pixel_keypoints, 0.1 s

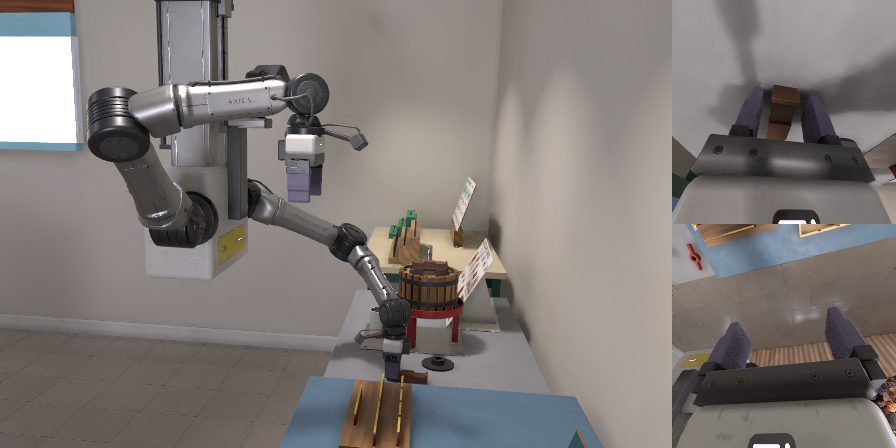R -56 -58 1083, -2 98 18, -16 17 -97, 94. L 165 426 1741, -2 98 17, 20 -17 97, 49. Base. Camera 749, 2 -98 -18

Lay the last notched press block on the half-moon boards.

R469351500 L557659500556714493555722509 B500500500
